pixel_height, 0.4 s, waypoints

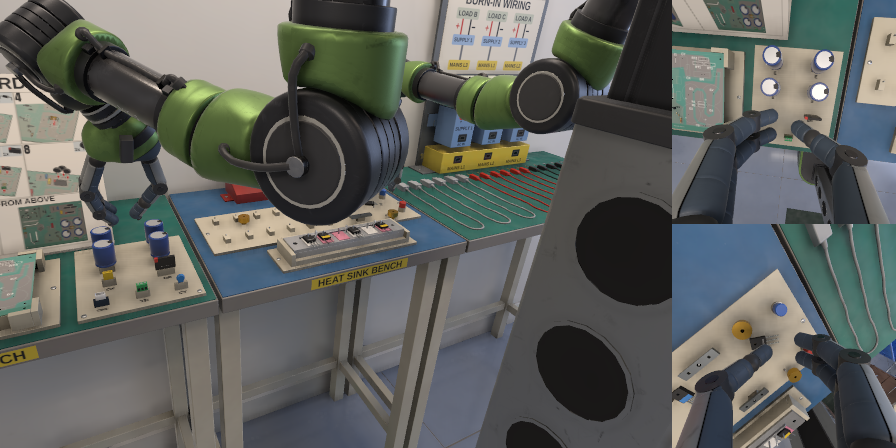R 128 342 928, 30 95 -1, 95 -30 -2, 24, tips 0 -21 146, 12 20 147, -12 20 147. L -280 275 568, -19 97 15, 87 9 49, 14, tips 0 16 146, 12 -15 147, -12 -15 147. Base. Camera 392, 3 43 90, 100 -7 0

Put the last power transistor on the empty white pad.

R405180062500500509501t500499500i500500500m500500500 L147205116502536521501t500500500i500500500m500500500 B500500500
